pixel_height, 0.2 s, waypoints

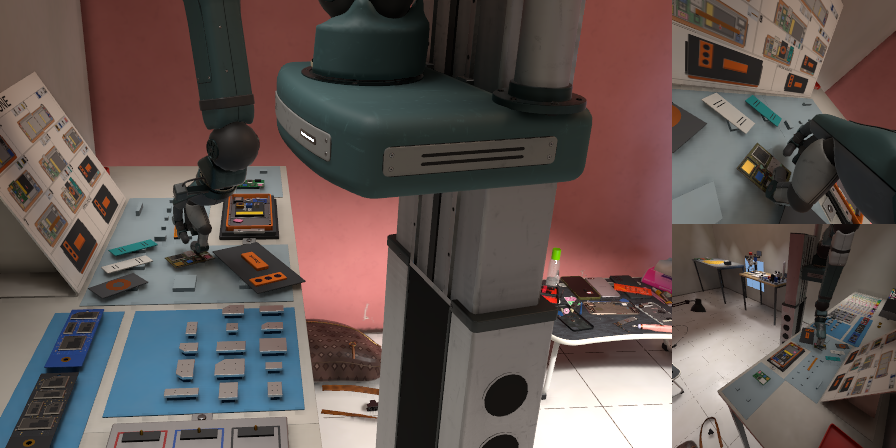R -232 507 1115, -3 100 -2, -60 0 80, 10, tips 18 29 106, 18 65 108, 7 44 74. Base. Camera 527, 1 38 93, 100 -3 0

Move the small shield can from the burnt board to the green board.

R189253010500499500501t500500500i500500500m500500500 B500500500
